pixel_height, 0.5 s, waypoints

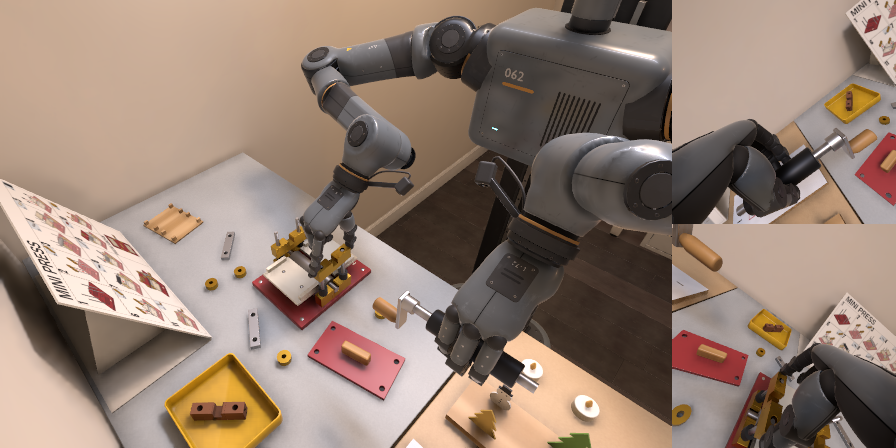R -29 543 503, -2 100 -1, -79 -3 -61, 54, tips 15 -1 124, 28 94 127, 6 45 63, -14 43 57. L 138 421 247, 0 100 1, 71 0 71, 24, tips 17 -25 124, 25 -65 125, 6 -65 124, -14 -65 121. Base. Camera 666, -2 68 73, 100 3 0

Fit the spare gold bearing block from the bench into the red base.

R330265091500500500486t503516501i500492501m500500500r500500500 L466339248500500500485t503474492i499517494m500506498r499502499 B500500500
